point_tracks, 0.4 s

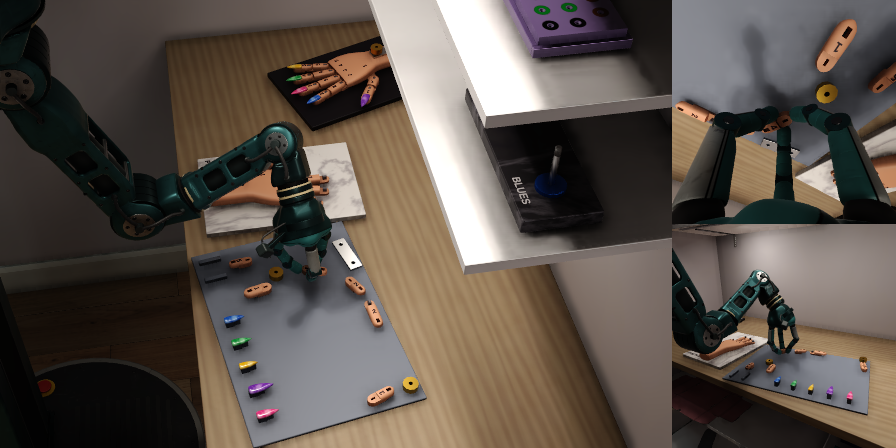R -50 75 1792, 7 70 71, -35 -65 68, 17, tips 0 -17 152, 15 8 152, -15 9 152. Base. Camera 1389, 0 -70 -72
0: (300.2, 217.6, 1.706)
1: (310.1, 273.5, 1.779)
2: (303.1, 258.9, 1.804)
3: (0.000, -0.017, 0.152)
4: (0.015, 0.008, 0.152)
5: (-0.015, 0.009, 0.152)
base: (0.000, 0.000, 0.000)

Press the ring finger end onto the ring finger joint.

0: (299.5, 212.3, 1.706)
1: (309.2, 265.4, 1.783)
2: (306.0, 256.2, 1.799)
3: (0.000, -0.011, 0.150)
4: (0.008, 0.005, 0.148)
5: (-0.008, 0.004, 0.148)
